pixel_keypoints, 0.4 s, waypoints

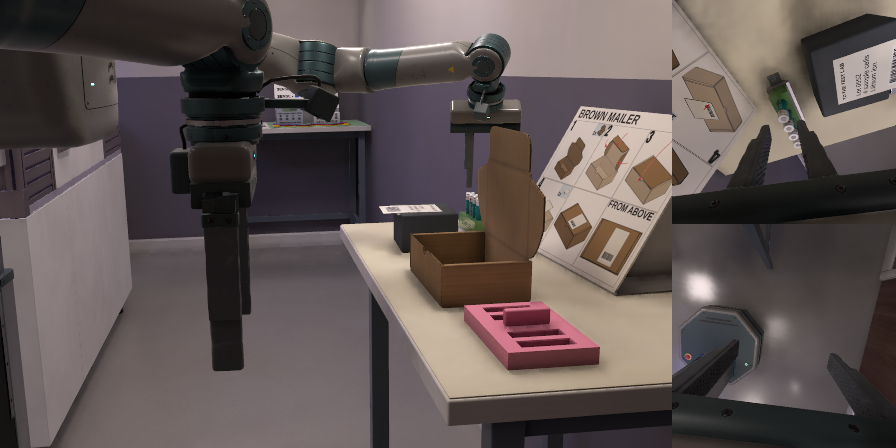R -91 91 666, 2 98 21, 7 20 -98, 128. L 291 -88 1490, 7 81 58, -99 -1 14, 38. Base. Camera 350, -2 -98 -20

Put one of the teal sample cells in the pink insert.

R391452500 L644394506628470507656470507 B500500500
